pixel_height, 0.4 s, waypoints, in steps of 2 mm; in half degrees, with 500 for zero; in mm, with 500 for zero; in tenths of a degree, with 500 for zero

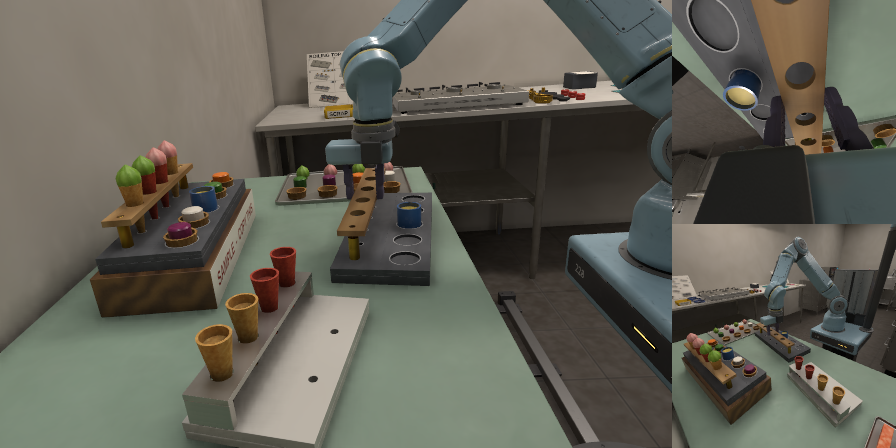R 50 243 748, 1 100 2, -98 0 20, 39. Base. Camera 1186, -3 37 93, 100 8 0

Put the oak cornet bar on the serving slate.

R376194468500500500493 B500499500
